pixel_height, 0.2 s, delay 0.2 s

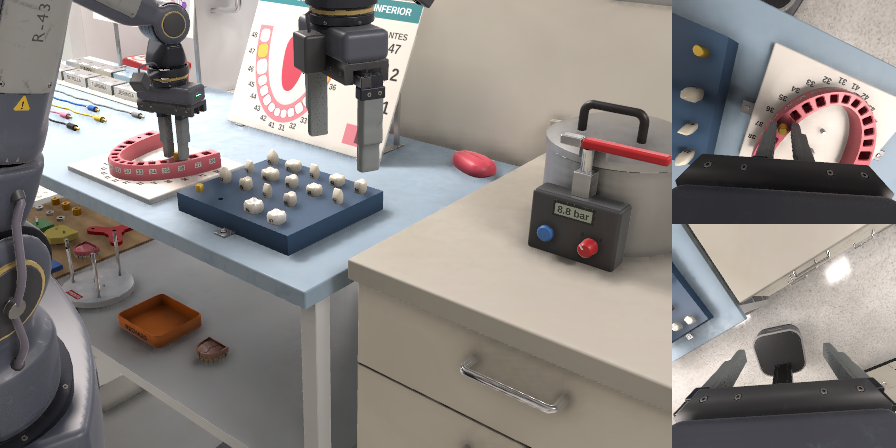R 4 258 761, 0 100 1, 42 1 -91, 110. L -283 455 1289, 0 100 0, -91 0 42, 20. Base. Camera 511, 0 42 91, 100 1 0

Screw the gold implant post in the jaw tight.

R340139253 L175150056500405500500 B500500500
